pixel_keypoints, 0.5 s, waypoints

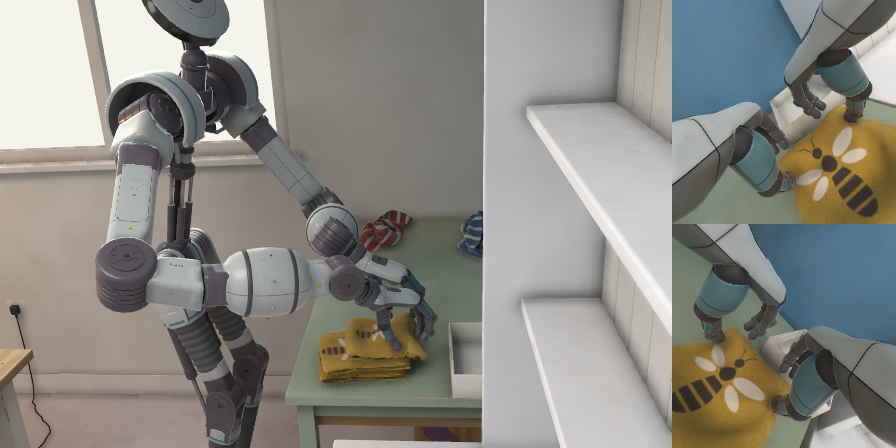R 170 266 1597, 28 89 35, 89 -37 25, 41, tips 21 27 153, 30 89 154, 6 89 154. L 160 218 1713, 30 89 35, -93 19 31, 42, tips 21 -27 153, 30 -89 155, 6 -89 154. Base. Camera 1685, -7 -93 -35

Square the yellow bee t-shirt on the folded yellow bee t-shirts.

R555574490555649490576636490t500504500i500496500m500498499 L543541490547607490567602491t500495499i500505499m500502500 B500500500
